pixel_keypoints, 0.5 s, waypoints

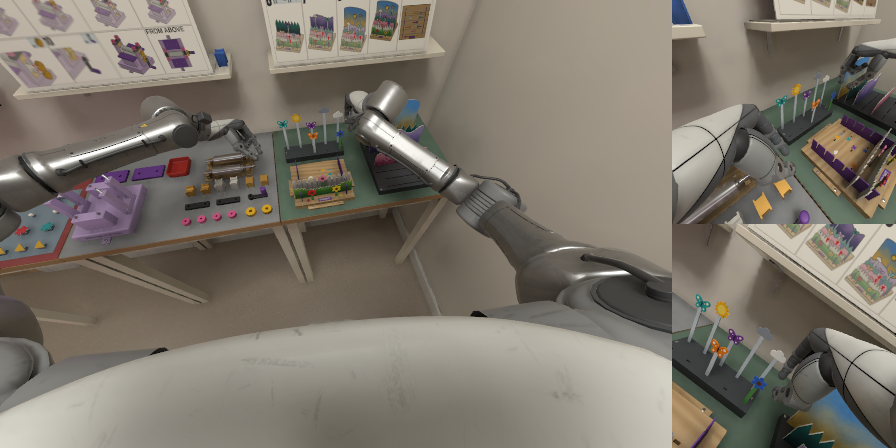R 44 -337 752, -15 25 96, -31 -93 19, 4, tips 16 36 134, 17 65 135, 7 47 80, -11 43 71. L -246 -219 692, 52 55 65, -18 82 -54, 3, tips 16 -37 134, 17 -65 136, 7 -47 80, -11 -43 71. Base. Camera 620, 0 -50 -86

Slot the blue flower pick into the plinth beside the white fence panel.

R507314519504355521503349518t500500500i500500500m500500500r500500500 L384337506415392501417385502t500500500i500499499m500501499r500500500 B500500500
